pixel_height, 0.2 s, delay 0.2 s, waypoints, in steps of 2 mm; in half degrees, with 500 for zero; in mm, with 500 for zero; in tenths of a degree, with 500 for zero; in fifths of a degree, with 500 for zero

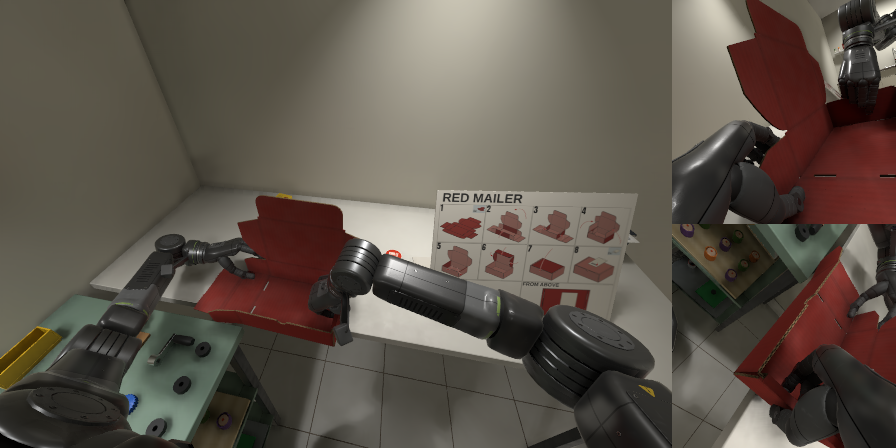R -2 537 312, 34 93 16, -92 31 23, 0, tips 17 37 122, 17 55 122, 6 46 65, -10 42 57, -22 41 52. L -229 546 456, 70 70 -15, -71 63 -33, 44, tips 21 -27 123, 21 -86 126, 4 -86 125, -12 -86 122, -28 -88 109. Base. Head 22 38. Camera 1391, -1 64 77, 100 1 0

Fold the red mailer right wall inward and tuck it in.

R338314425504500525500t504527488i502482492m500500499r500500500l500501499 L257271418500500500518t494519502i500500500m500499500r500500500l500500500 B500500500
